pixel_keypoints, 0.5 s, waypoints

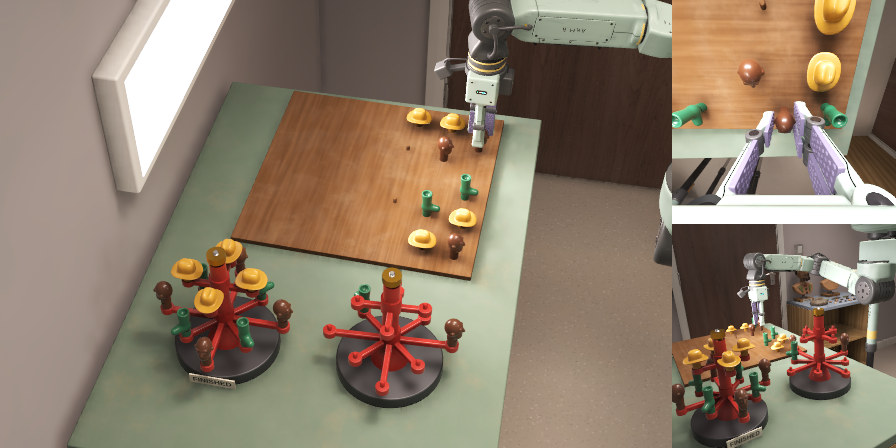R 254 -163 1933, 2 70 71, 24 -69 68, 24. Base. Camera 1320, -2 -70 -71

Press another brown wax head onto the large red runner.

R638276455633367461632355453 B500500500
